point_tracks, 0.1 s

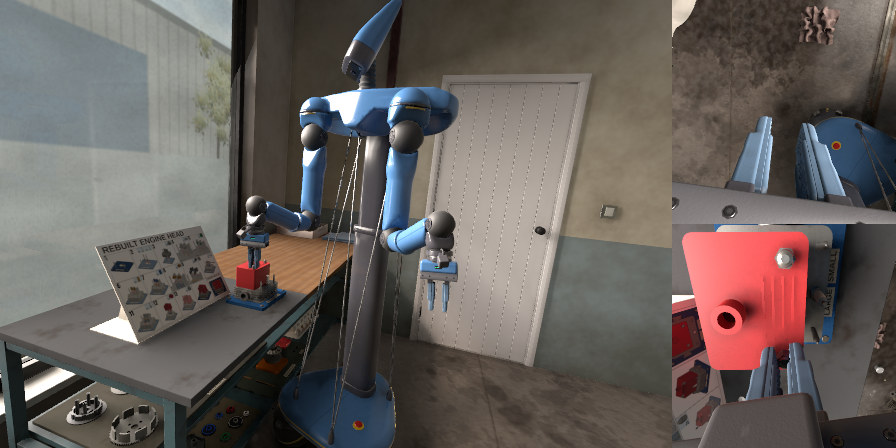R -310 153 1196, -8 98 17, 99 10 -12, 12. L 278 223 862, -3 100 0, -92 -3 39, 24. Base. Camera 527, 8 -98 -17
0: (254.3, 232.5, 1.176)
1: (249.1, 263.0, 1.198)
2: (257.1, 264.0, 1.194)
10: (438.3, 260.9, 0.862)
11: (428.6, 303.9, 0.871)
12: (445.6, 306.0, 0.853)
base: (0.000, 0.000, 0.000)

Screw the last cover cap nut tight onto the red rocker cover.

0: (254.3, 232.5, 1.176)
1: (247.1, 262.8, 1.199)
2: (259.0, 264.3, 1.193)
10: (438.2, 260.9, 0.862)
11: (428.6, 303.9, 0.871)
12: (445.6, 306.0, 0.853)
